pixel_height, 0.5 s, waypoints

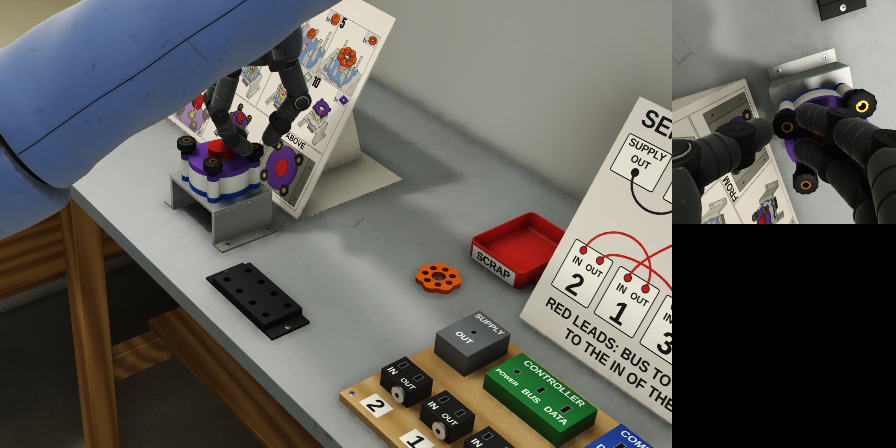R -67 697 1221, 0 100 1, -95 0 -31, 16, tips 0 -20 176, 15 19 178, -15 19 178. Camera 832, 3 56 83, 100 -5 0

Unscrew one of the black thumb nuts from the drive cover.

R254134135500608501501t500500500i500500500m500500500
